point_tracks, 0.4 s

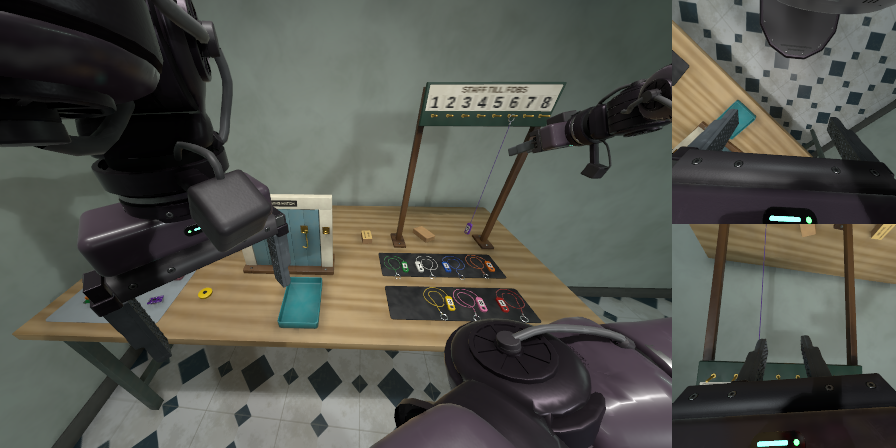R 478 -191 573, -9 -2 100, -98 19 -8, 40. L -108 81 226, 0 83 56, -74 37 -55, 110. Base. Head -42 34. Camera 608, 0 -83 -56
0: (576.7, 130.1, 0.453)
1: (532.8, 146.4, 0.575)
2: (511.4, 150.3, 0.570)
10: (182.6, 196.6, 0.159)
11: (150.6, 347.0, 0.190)
12: (284.0, 271.3, 0.262)
base: (0.000, 0.000, 0.000)
head: (-0.732, 0.593)

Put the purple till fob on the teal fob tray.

0: (581.8, 110.0, 0.458)
1: (545.0, 115.6, 0.571)
2: (521.2, 116.4, 0.571)
10: (182.5, 196.5, 0.159)
11: (150.5, 346.9, 0.190)
12: (283.9, 271.3, 0.262)
